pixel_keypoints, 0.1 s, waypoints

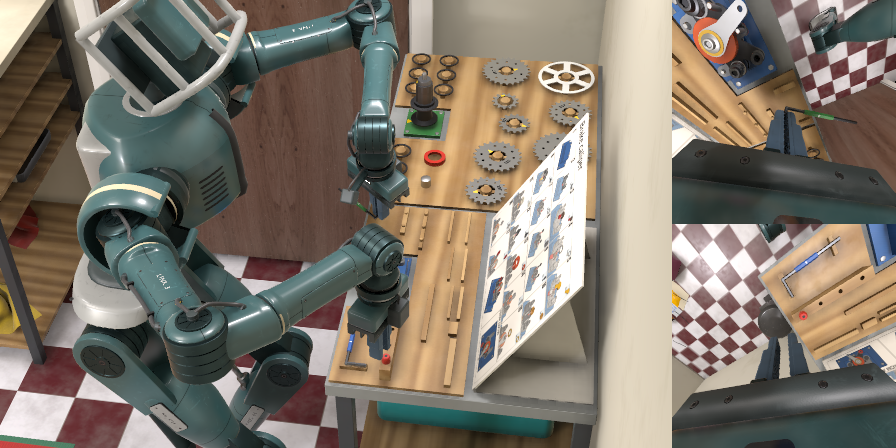R 68 192 1751, 5 74 67, 51 -59 63, 13. L 82 -25 2034, 9 59 80, -67 -56 49, 3. Base. Camera 1428, -5 -74 -67

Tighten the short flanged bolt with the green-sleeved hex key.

R541600500537691500547670500 L542420495538470498554472501 B500500500
